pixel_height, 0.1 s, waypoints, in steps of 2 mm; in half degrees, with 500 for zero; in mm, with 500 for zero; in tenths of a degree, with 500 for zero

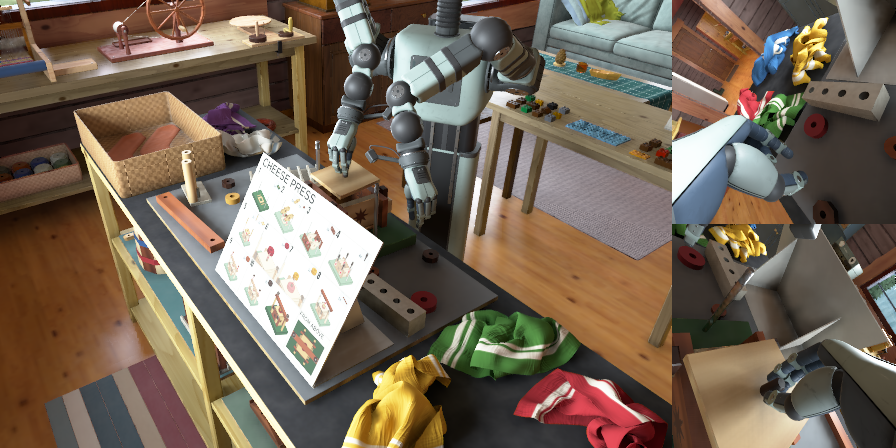R 18 634 1209, 0 100 -1, -48 0 -88, 5, tips 12 29 104, 21 48 106, 5 45 104, -8 36 47. L 172 660 1020, 0 100 0, -33 0 94, 10, tips 13 -23 104, 13 -56 106, 5 -37 63, -8 -34 56. Base. Camera 1633, 0 55 84, 100 0 0

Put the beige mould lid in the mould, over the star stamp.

R344169499496503500495t503511496i497488496m500498499r500499501 L415218487500500500501t500500500i500499500m500500500r500501499 B500499500
